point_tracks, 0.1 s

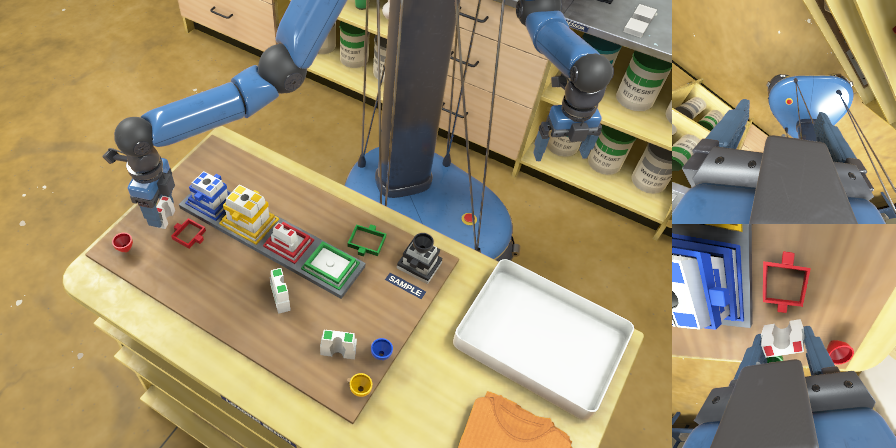R -381 -30 1433, 0 61 79, -25 77 -59, 53. L 501 -160 1472, 1 60 80, -100 7 -4, 94. Base. Camera 1188, 0 -60 -80
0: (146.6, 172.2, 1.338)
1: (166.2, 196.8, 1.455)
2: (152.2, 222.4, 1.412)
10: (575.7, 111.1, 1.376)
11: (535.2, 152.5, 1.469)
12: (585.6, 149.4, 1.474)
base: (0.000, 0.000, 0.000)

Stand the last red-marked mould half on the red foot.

0: (156.7, 162.6, 1.307)
1: (177.6, 192.4, 1.419)
2: (159.3, 214.0, 1.380)
10: (576.0, 111.1, 1.376)
11: (535.4, 152.4, 1.469)
12: (585.8, 149.4, 1.474)
